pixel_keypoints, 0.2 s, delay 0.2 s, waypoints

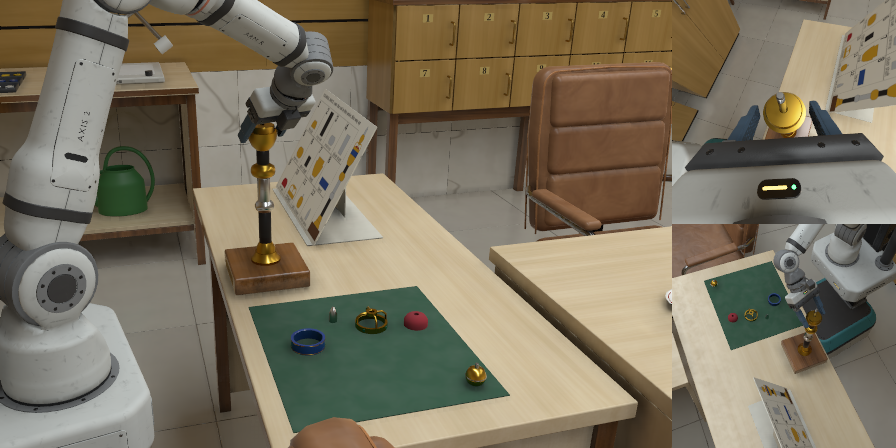R -139 -174 1359, -43 44 79, 80 -22 56, 72. Camera 651, 1 -93 -37

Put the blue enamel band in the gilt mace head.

R457311484411371485452361486
